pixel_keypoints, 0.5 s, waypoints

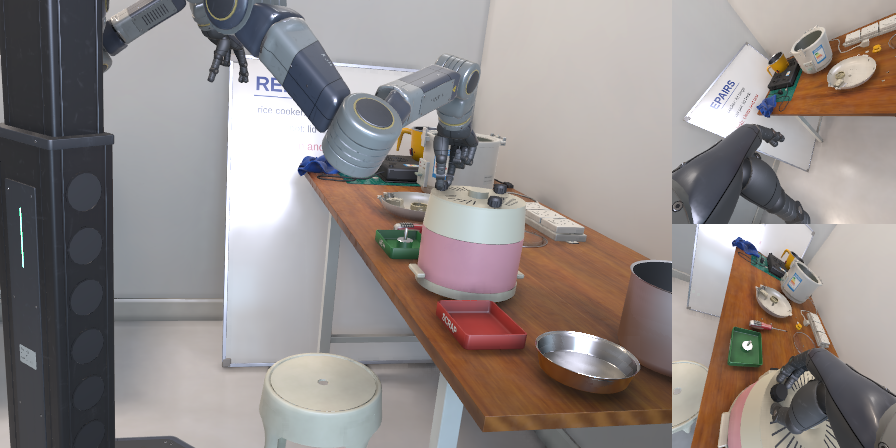R 213 -87 1256, -10 96 27, 34 -23 91, 29, tips 15 26 124, 24 70 126, 6 69 125, -10 42 57, -22 41 52. L -274 -371 1593, -9 96 28, -55 18 -81, 96, tips 15 12 123, 23 -106 124, 6 -106 125, -10 -40 66, -21 -39 60. Base. Camera 460, 9 -96 -28

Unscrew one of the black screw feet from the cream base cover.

R612344502591433515617435488t500498501i500501500m500501500r500499505l501497507 L394207500376280500407281500t500500500i500500500m500500500r500500500l500500500 B500500500
